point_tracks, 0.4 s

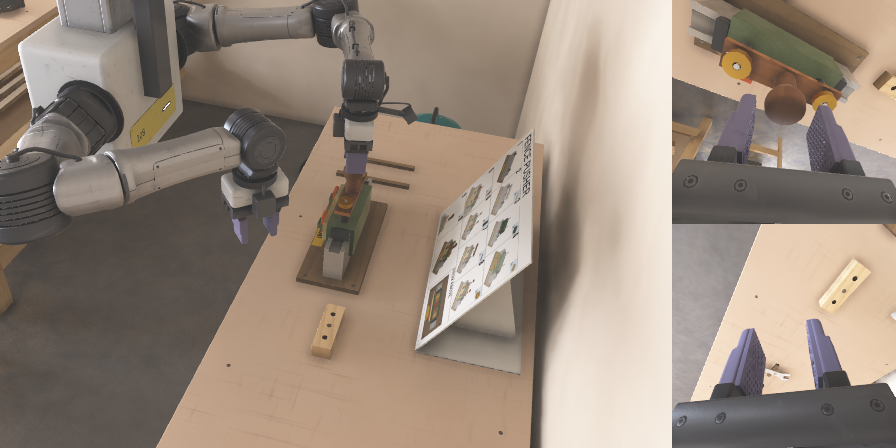R -132 6 1154, -6 77 63, 89 -24 38, 40. L 38 -128 1383, -6 77 63, 2 63 -77, 48. Base. Camera 989, 6 -77 -63
0: (253.7, 166.7, 1.079)
1: (237.3, 231.2, 1.143)
2: (271.4, 222.2, 1.166)
10: (359.3, 104.2, 1.307)
11: (354.8, 167.8, 1.356)
12: (353.4, 148.3, 1.409)
base: (0.000, 0.000, 0.000)

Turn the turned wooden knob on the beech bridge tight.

0: (253.7, 166.6, 1.079)
1: (237.2, 231.2, 1.143)
2: (271.4, 222.2, 1.166)
10: (360.9, 82.8, 1.334)
11: (369.0, 150.8, 1.372)
12: (343.4, 123.0, 1.447)
